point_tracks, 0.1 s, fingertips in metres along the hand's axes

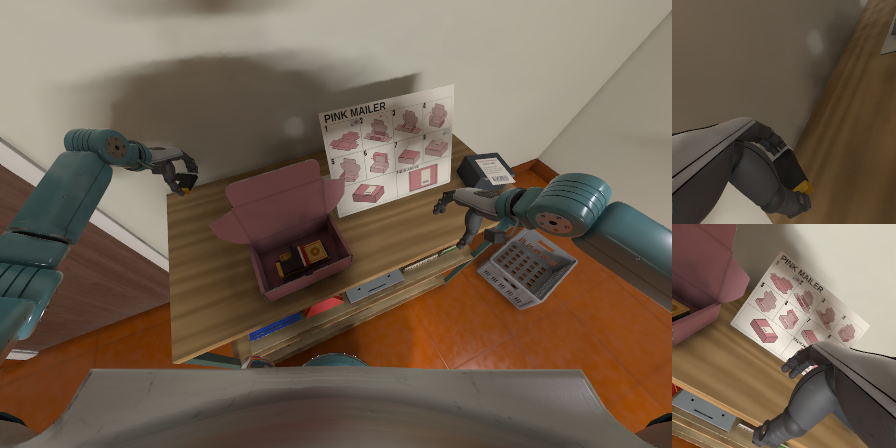R 262 4 532, -9 57 82, -26 -80 54, 82, tips 15 -2 124, 21 95 126, 4 96 125. L -424 -122 657, 0 56 83, -8 83 -56, 65, tips 15 -7 124, 21 -87 125, 4 -88 125. Base. Head 0 56. Camera 1357, 0 -56 -83
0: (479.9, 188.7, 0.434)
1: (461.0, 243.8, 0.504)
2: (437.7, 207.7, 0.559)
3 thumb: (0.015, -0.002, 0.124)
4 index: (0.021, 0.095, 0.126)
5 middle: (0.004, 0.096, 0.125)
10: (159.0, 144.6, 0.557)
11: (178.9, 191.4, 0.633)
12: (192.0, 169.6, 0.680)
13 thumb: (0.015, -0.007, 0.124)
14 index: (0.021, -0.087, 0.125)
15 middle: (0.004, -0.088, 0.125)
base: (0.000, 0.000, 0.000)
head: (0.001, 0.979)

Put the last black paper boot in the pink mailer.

0: (480.1, 188.7, 0.434)
1: (461.2, 243.9, 0.504)
2: (437.8, 207.8, 0.559)
10: (159.0, 144.6, 0.557)
11: (180.1, 189.4, 0.637)
12: (191.0, 171.3, 0.676)
13 thumb: (0.016, -0.023, 0.123)
14 index: (0.021, -0.076, 0.125)
15 middle: (0.004, -0.083, 0.125)
base: (0.002, -0.015, 0.077)
head: (0.002, 0.977)
